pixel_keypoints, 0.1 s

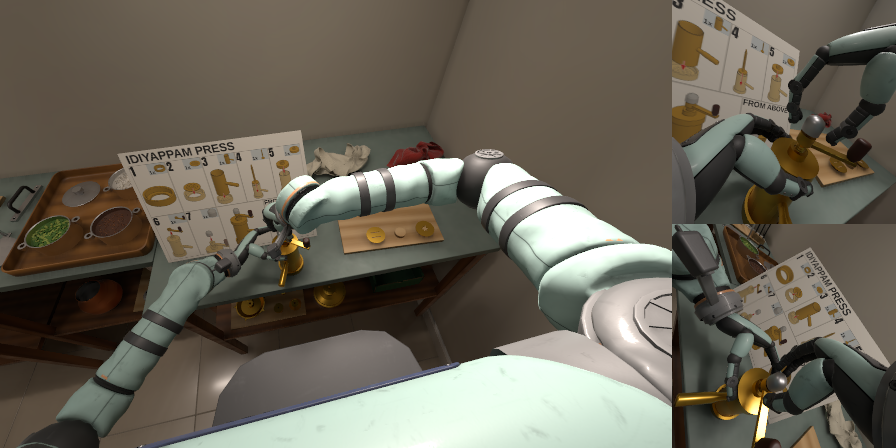R -123 19 584, 1 55 83, -71 -58 40, 32, tips 12 16 104, 20 61 105, 6 62 105. L -130 49 630, 93 12 34, 10 82 -56, 58, tips 13 -2 105, 20 -73 106, 6 -73 105. Base. Head -13 54. Camera 663, 1 -56 -83

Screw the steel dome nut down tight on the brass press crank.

R434461501455514512436507489t500500500i500500500m500500500 L394521500446545507446512494t499482500i499509500m499508499 B500500500
